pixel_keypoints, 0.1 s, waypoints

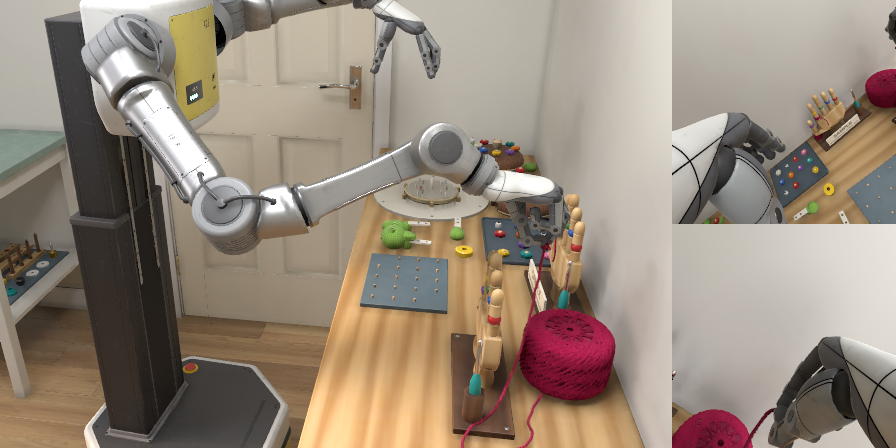R 331 29 1012, 37 86 35, 92 -28 -29, 0, tips 19 45 123, 20 57 124, 7 48 68, -11 47 60. L 142 -328 1369, 0 90 43, -98 -10 20, 104, tips 9 10 133, 25 -112 135, 6 -113 135, -11 -113 131. Base. Camera 731, 0 -90 -43

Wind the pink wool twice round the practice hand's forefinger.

R675426520685528520700522519t501510496i502490495m500500501r500500500 L567182500537267500594271500 B500500500
